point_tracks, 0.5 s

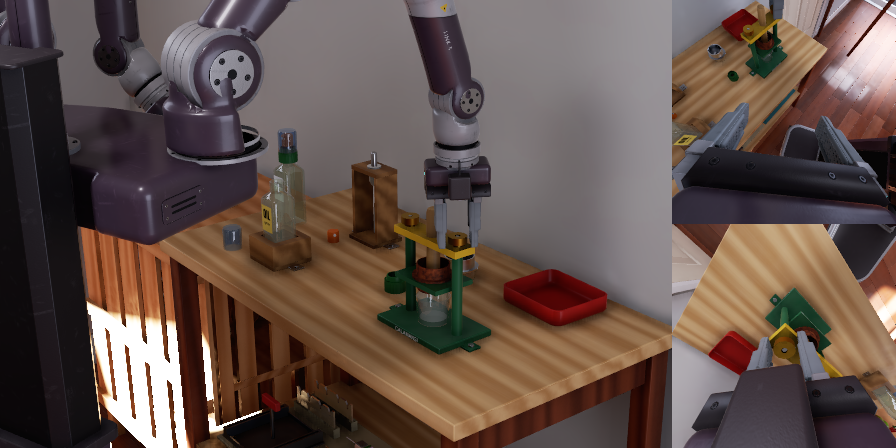R 185 21 1709, 5 93 37, -100 5 1, 38. L -189 -100 1753, 66 75 4, -40 40 -83, 94. Base. Camera 813, -3 -93 -36
0: (456.0, 162.3, 1.664)
1: (475.5, 235.8, 1.708)
2: (437.5, 237.6, 1.709)
10: (162.6, 101.4, 1.748)
11: (195.9, 172.2, 1.706)
12: (231.2, 146.4, 1.800)
base: (0.000, 0.000, 0.000)

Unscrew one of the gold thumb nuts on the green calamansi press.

0: (455.3, 162.2, 1.665)
1: (470.9, 241.4, 1.690)
2: (441.8, 232.1, 1.729)
10: (162.7, 101.4, 1.748)
11: (196.0, 172.3, 1.706)
12: (231.3, 146.4, 1.800)
